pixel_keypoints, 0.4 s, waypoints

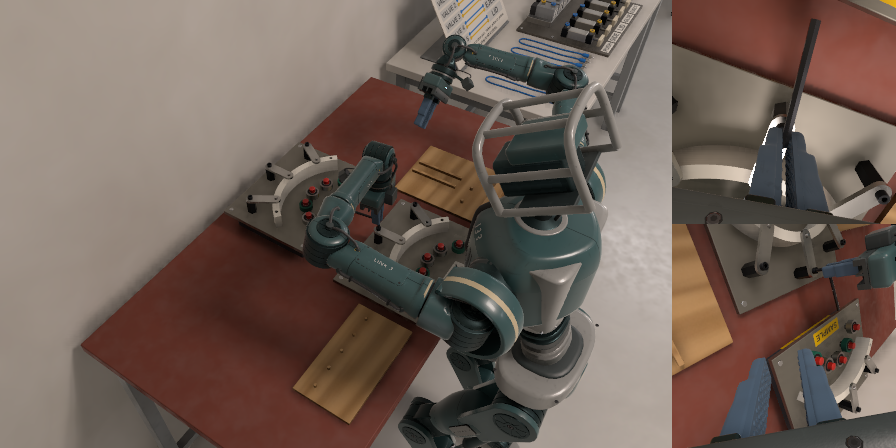R 227 -271 1642, -40 91 14, -45 -5 -89, 24. L 106 -16 1572, 3 68 74, 45 -67 59, 5. Base. Camera 1239, -3 -68 -74

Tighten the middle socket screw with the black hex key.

R602284500586350500581345500 L541439501541487499538493502 B499500500
